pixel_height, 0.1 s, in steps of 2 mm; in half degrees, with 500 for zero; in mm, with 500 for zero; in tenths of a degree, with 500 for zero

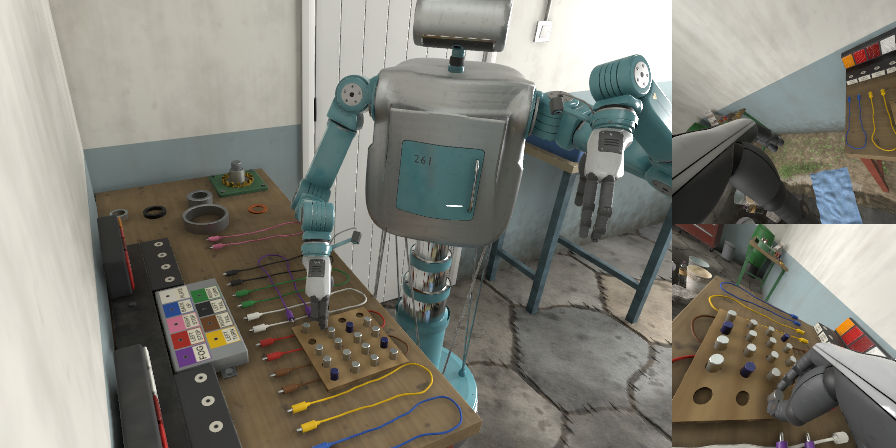R -7 699 833, 8 100 -4, -11 -3 -99, 7, tips 15 31 125, 15 64 126, 6 43 74. L 413 363 705, 0 100 0, 30 0 95, 96, tips 15 12 123, 21 -106 124, 4 -106 125. Base. Camera 1578, 1 49 87, 100 -3 0

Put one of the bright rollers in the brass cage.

R323317440500500500493t501507498i501492498m500500499 B500500500
